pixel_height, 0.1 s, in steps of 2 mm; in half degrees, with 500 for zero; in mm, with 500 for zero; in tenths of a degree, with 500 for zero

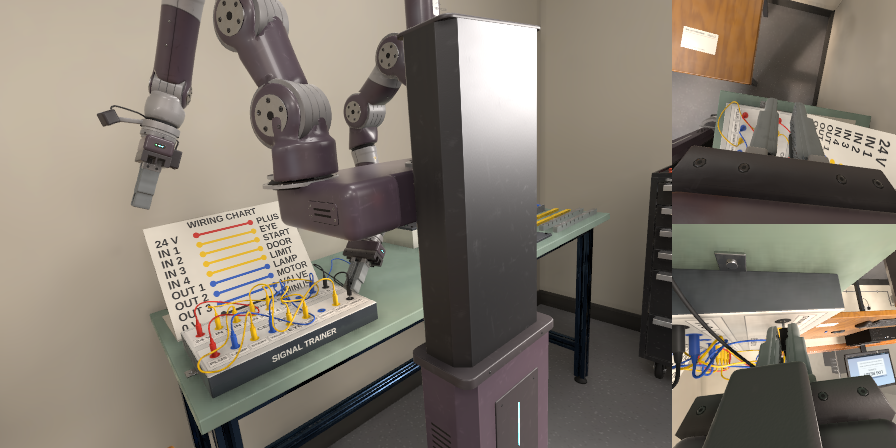R -2 349 838, -44 67 -60, 82 2 -58, 11. L -383 62 678, -35 90 -24, -58 0 82, 18. Base. Camera 1240, -3 22 98, 99 12 0

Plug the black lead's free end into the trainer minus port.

R351288442500500500489 L140201589 B500500500
